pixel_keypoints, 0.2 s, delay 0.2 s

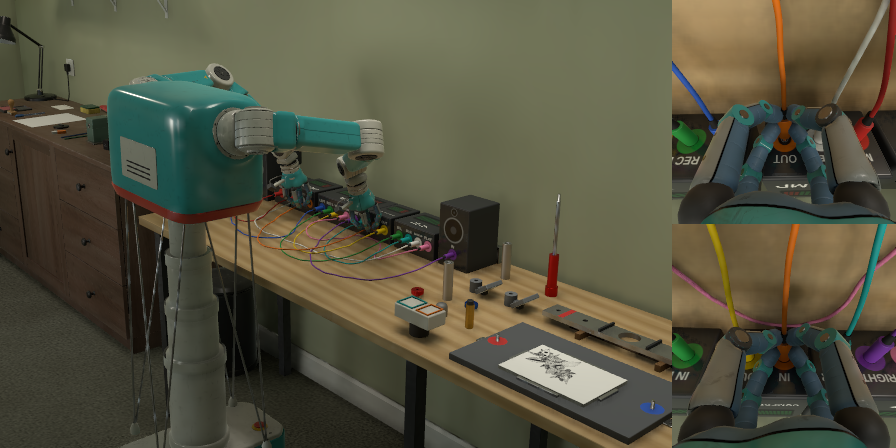R 97 8 2589, 24 84 49, 5 -51 86, 12, tips 0 -11 121, 11 0 121, 0 15 123, -14 0 123. L -116 -65 2818, 22 85 48, -97 15 18, 11, tips 0 11 122, 10 0 121, 0 -14 123, -15 0 123. Base. Camera 1611, 0 -95 -31

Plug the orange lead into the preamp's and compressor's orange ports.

R525450502534504504534499500t500513492i481500488m500477486r523500486 L460419504466467504472466505t500486492i482500489m500523486r523500486 B500500500
